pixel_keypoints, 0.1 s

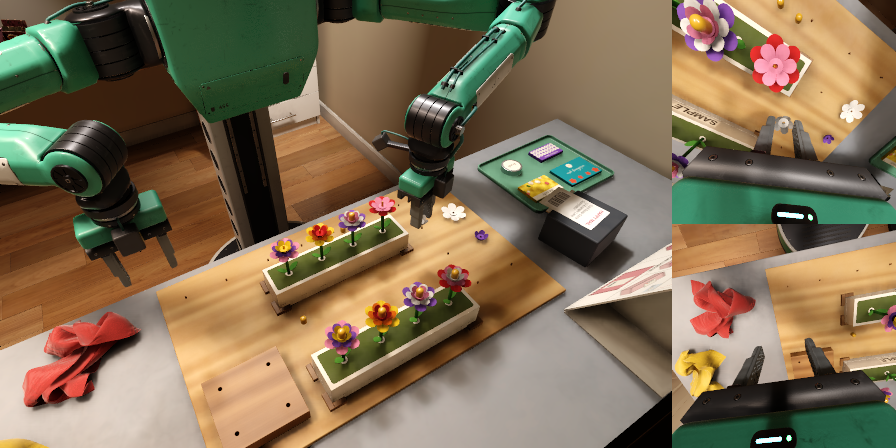R -290 68 670, 5 71 71, 87 -38 32, 60. L 164 -15 833, 4 71 70, 65 -55 52, 26. Base. Camera 709, -5 -71 -70

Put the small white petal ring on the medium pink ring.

R282480500285581499340547501 L577380475578451476566468480 B500500500
